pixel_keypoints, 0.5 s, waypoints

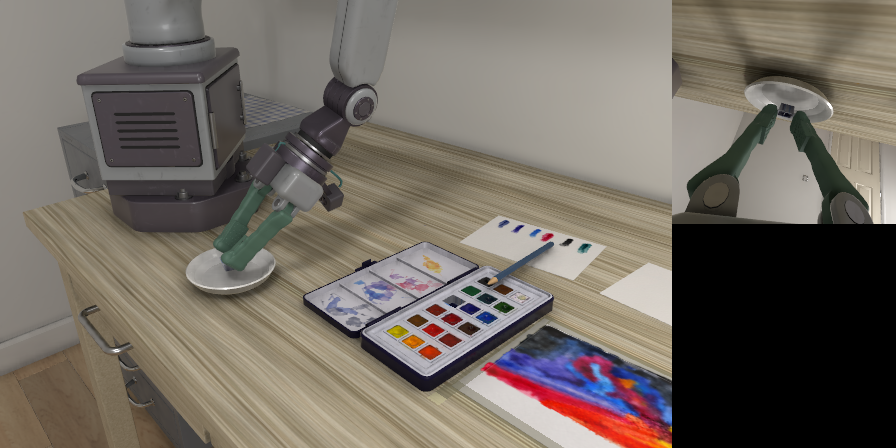R -119 29 662, -62 78 10, 43 44 -79, 19. Camera 1098, -3 -90 -43

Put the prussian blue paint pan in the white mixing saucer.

R461424505394534502402555507
